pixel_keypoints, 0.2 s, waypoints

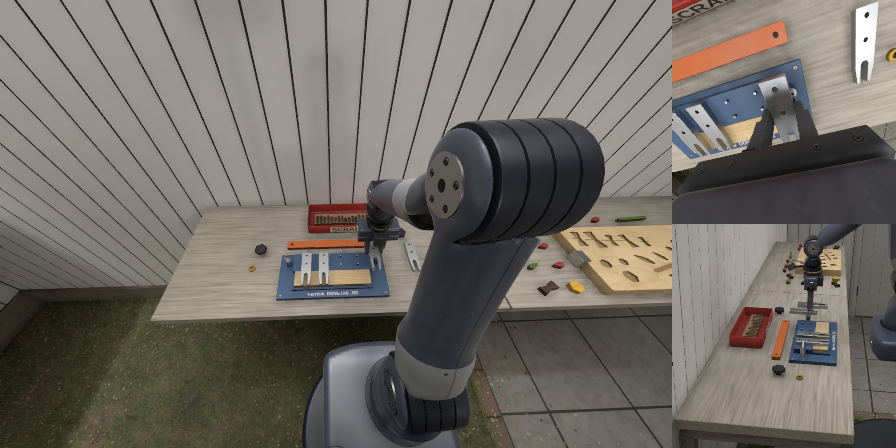R 117 80 694, 2 67 75, 100 -4 1, 31. Base. Camera 673, 0 -66 -75

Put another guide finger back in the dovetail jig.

R528509505521547504528546504 B500500500
